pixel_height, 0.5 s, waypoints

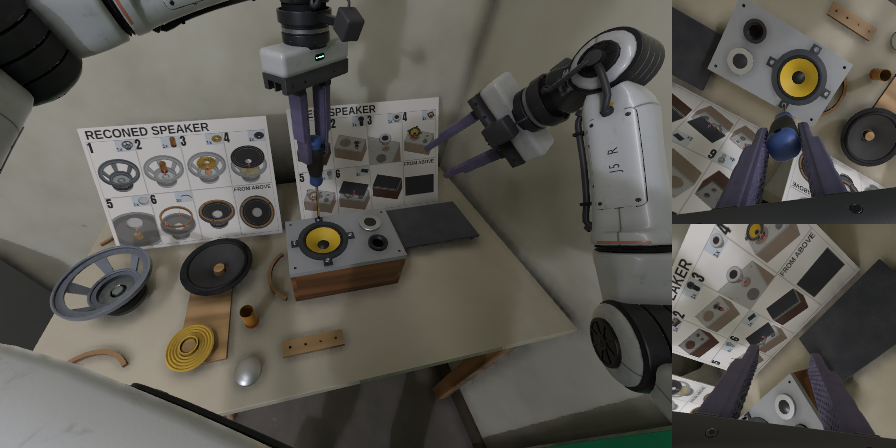R 215 285 462, -37 78 51, 62 62 -49, 57. L -40 246 423, 0 100 0, -65 0 -76, 33. Base. Head 18 46. Camera 536, 0 72 70, 100 0 0

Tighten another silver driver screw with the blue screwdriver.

R441158250 L306149302500488500468 B500500500 E500500
